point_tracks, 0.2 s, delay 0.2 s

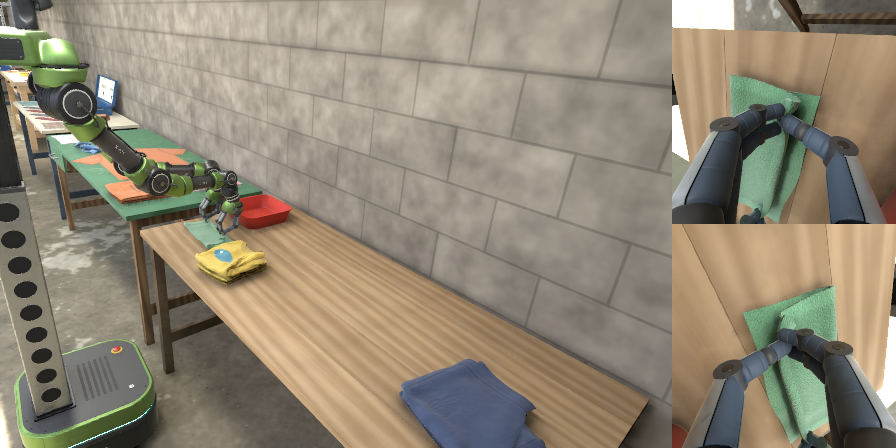R -489 36 1887, -34 94 7, -77 -24 -59, 0, tips 0 -1 140, 12 2 143, -12 10 146. L -608 -33 2031, -43 88 18, 63 15 76, 0, tips 0 5 141, 12 -8 144, -12 -9 145. Base. Camera 850, 7 -92 -39
0: (232.0, 205.4, 1.878)
1: (225.2, 231.7, 1.893)
2: (221.0, 230.7, 1.882)
3: (0.000, -0.001, 0.140)
4: (0.012, 0.002, 0.143)
5: (-0.012, 0.010, 0.146)
10: (215.5, 193.2, 2.009)
11: (207.5, 216.4, 2.038)
12: (203.9, 215.7, 2.023)
13: (0.000, 0.005, 0.141)
14: (0.012, -0.008, 0.144)
15: (-0.012, -0.009, 0.145)
base: (0.000, 0.000, 0.000)

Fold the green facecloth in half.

0: (232.9, 206.6, 1.884)
1: (226.0, 232.8, 1.898)
2: (221.8, 231.8, 1.886)
3: (0.000, 0.014, 0.131)
4: (0.012, -0.011, 0.136)
5: (-0.012, -0.011, 0.135)
10: (216.3, 194.5, 2.014)
11: (208.3, 217.6, 2.043)
12: (204.7, 216.9, 2.028)
13: (0.000, -0.012, 0.130)
14: (0.012, 0.008, 0.136)
15: (-0.012, 0.009, 0.136)
